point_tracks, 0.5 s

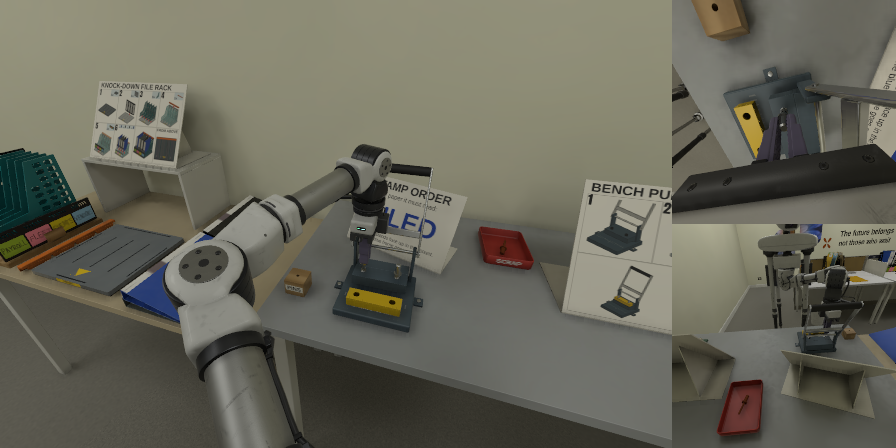R 68 74 690, 0 86 51, 31 -48 82, 10. Camera 514, 0 -86 -51
0: (366.9, 209.4, 0.629)
1: (362.5, 258.7, 0.677)
2: (365.5, 251.3, 0.702)

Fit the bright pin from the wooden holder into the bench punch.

0: (366.5, 215.4, 0.636)
1: (361.3, 266.1, 0.678)
2: (366.0, 254.1, 0.717)
